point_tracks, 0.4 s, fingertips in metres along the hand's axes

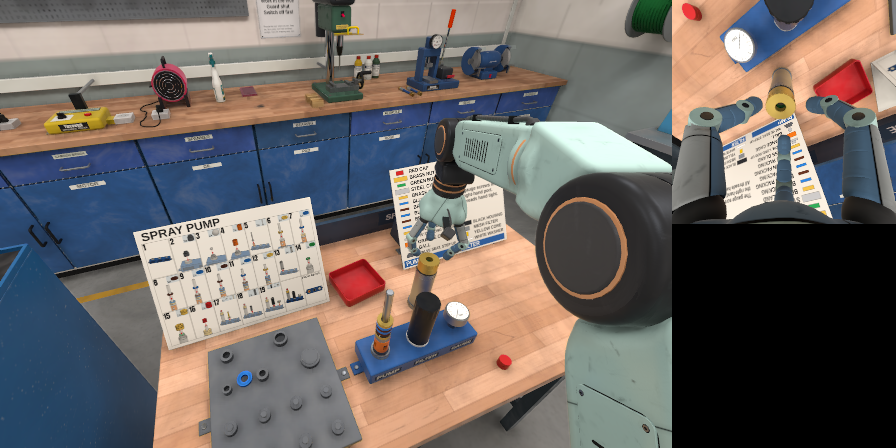R 215 51 672, 0 77 64, -76 -41 50, 57, tips 0 -36 147, 32 19 146, -32 19 146. Base. Camera 669, 0 -78 -62
0: (443.0, 201.9, 0.596)
1: (447.1, 253.6, 0.653)
2: (415.4, 238.2, 0.691)
3 thumb: (0.000, -0.036, 0.147)
4 index: (0.032, 0.019, 0.146)
5 middle: (-0.032, 0.019, 0.146)
base: (0.000, 0.000, 0.000)

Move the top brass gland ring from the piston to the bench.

0: (434.7, 190.2, 0.512)
1: (437.3, 249.3, 0.571)
2: (407.2, 234.7, 0.604)
3 thumb: (0.000, -0.031, 0.147)
4 index: (0.026, 0.015, 0.147)
5 middle: (-0.028, 0.016, 0.146)
